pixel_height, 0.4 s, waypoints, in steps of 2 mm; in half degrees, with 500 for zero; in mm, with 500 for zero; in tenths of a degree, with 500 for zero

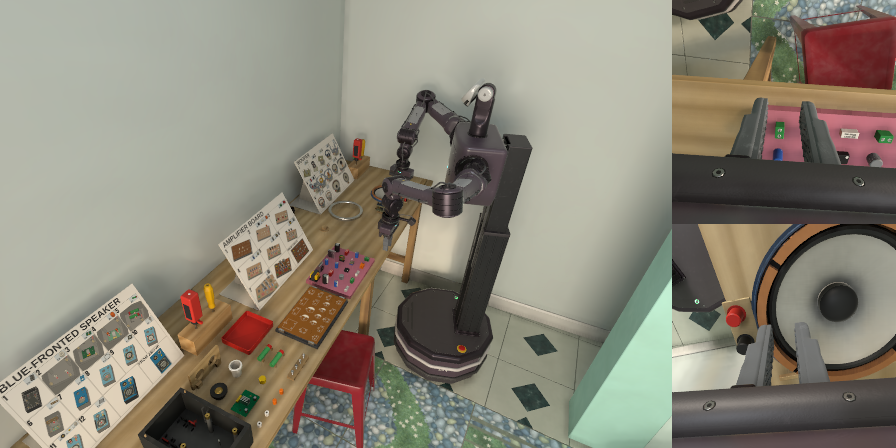R 348 1029 1823, -1 100 0, -84 -1 55, 18. L 240 1034 1358, 0 100 0, -46 0 -89, 26. Base. Camera 1964, 2 57 82, 100 -3 0

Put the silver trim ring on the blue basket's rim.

R376184470500549499500 L386244465 B500500500
